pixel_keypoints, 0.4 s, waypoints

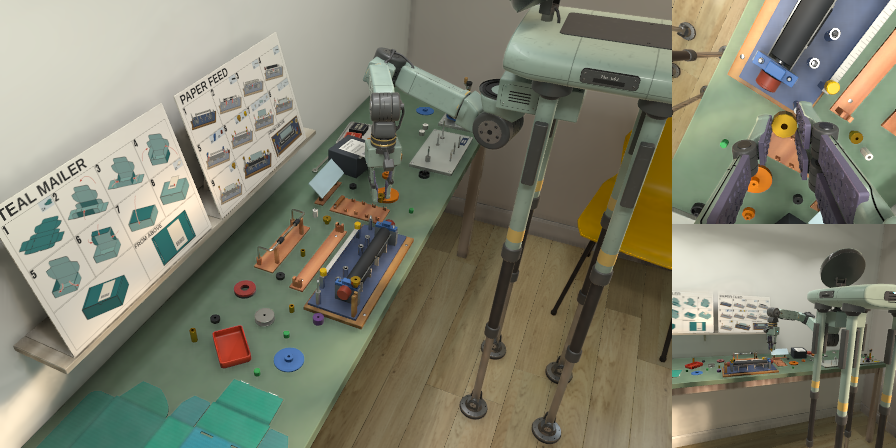R 119 -85 1582, 1 80 60, -99 8 -10, 22. Base. Camera 1826, 0 -80 -61

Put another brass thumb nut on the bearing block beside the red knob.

R548396495551452500541459492 B500500500
